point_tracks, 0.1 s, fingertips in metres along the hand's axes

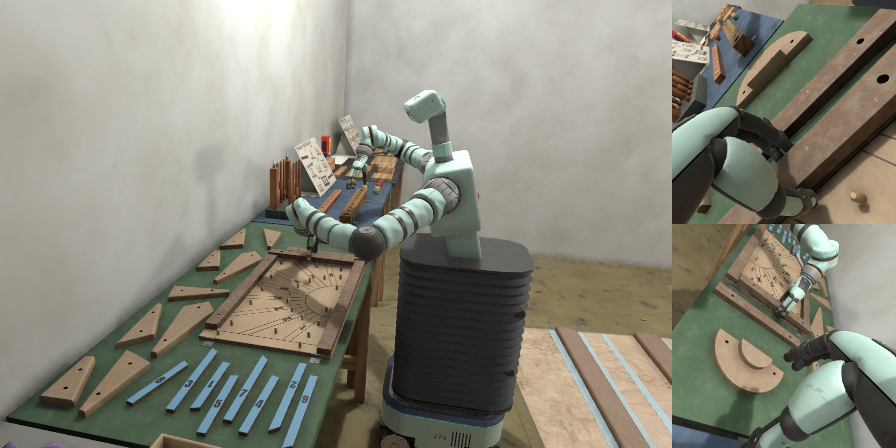R 89 -157 1848, -3 95 32, -54 25 -81, 81, tips 13 -10 103, 18 89 104, 3 90 105. L -83 105 1576, -4 95 32, -20 30 -93, 39, tips 13 -13 105, 19 -65 105, 4 -66 106. Base. Camera 638, 4 -95 -32
0: (359.3, 152.5, 1.810)
1: (364.0, 180.6, 1.889)
2: (351.2, 185.4, 1.808)
3 thumb: (0.013, -0.010, 0.103)
4 index: (0.018, 0.089, 0.104)
5 middle: (0.003, 0.090, 0.105)
10: (311.0, 220.2, 1.538)
11: (307.9, 257.6, 1.548)
12: (312.4, 251.1, 1.604)
13 thumb: (0.013, -0.013, 0.105)
14 index: (0.019, -0.065, 0.105)
15 middle: (0.004, -0.066, 0.106)
base: (0.000, 0.000, 0.000)

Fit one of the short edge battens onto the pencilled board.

0: (359.3, 152.5, 1.810)
1: (364.0, 180.6, 1.889)
2: (351.3, 185.3, 1.808)
10: (311.0, 220.2, 1.538)
11: (307.8, 257.7, 1.547)
12: (312.4, 251.1, 1.605)
13 thumb: (0.012, -0.012, 0.105)
14 index: (0.018, -0.066, 0.105)
15 middle: (0.003, -0.066, 0.106)
